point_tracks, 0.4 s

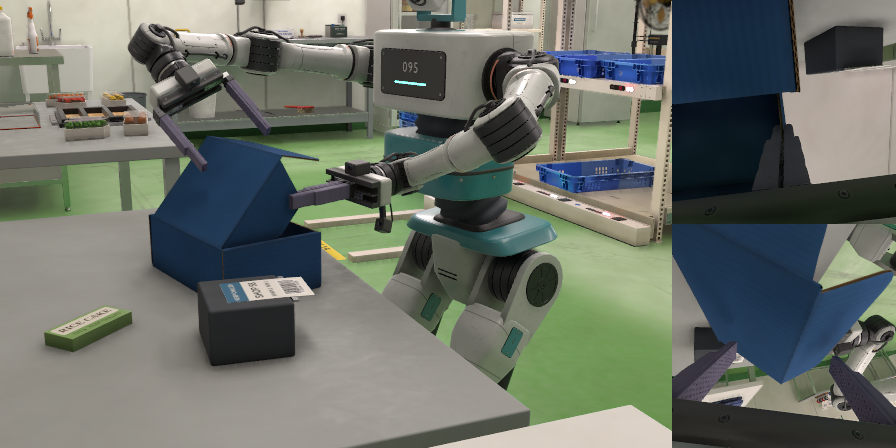R -181 -140 1436, 63 74 -24, 75 -50 44, 128. L -71 -40 1369, -78 19 -60, 63 24 -74, 2. Base. Camera 473, 0 -97 -26
0: (192.2, 96.0, 1.465)
1: (197.8, 163.2, 1.404)
2: (265.2, 125.0, 1.468)
10: (347.9, 187.3, 1.441)
11: (296.9, 200.7, 1.361)
12: (289.2, 197.8, 1.378)
base: (0.000, 0.000, 0.000)

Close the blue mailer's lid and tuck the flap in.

0: (193.2, 113.8, 1.460)
1: (201.4, 181.8, 1.402)
2: (265.8, 142.3, 1.462)
10: (347.3, 187.4, 1.441)
11: (299.8, 202.6, 1.354)
12: (285.1, 197.0, 1.385)
